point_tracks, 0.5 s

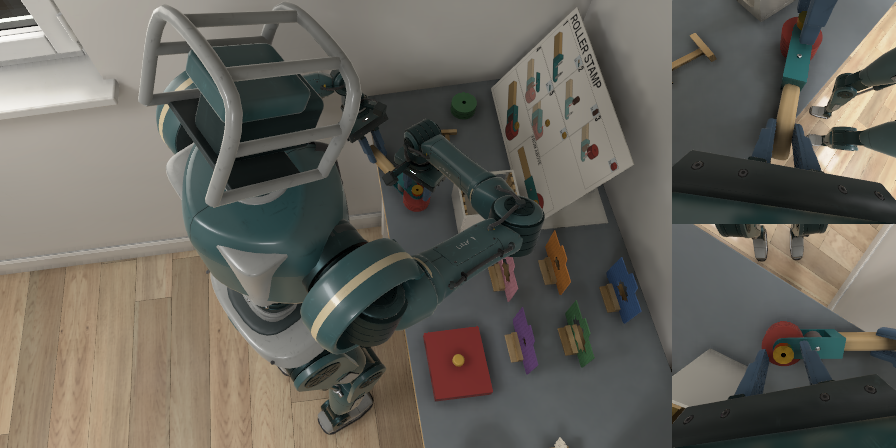R 191 -82 1383, 7 45 89, -75 -56 34, 44. L 103 -173 1471, 41 77 49, -80 56 -22, 23. Base. Camera 1270, -7 -44 -89
0: (419.3, 160.3, 1.276)
1: (427.5, 195.6, 1.372)
2: (405.6, 180.8, 1.394)
10: (357.7, 112.1, 1.412)
11: (369.5, 158.2, 1.466)
12: (383.1, 149.0, 1.476)
base: (0.000, 0.000, 0.000)

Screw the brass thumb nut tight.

0: (419.6, 160.4, 1.276)
1: (430.3, 186.3, 1.382)
2: (403.1, 189.7, 1.383)
10: (357.8, 112.1, 1.412)
11: (373.0, 155.9, 1.469)
12: (379.8, 151.3, 1.473)
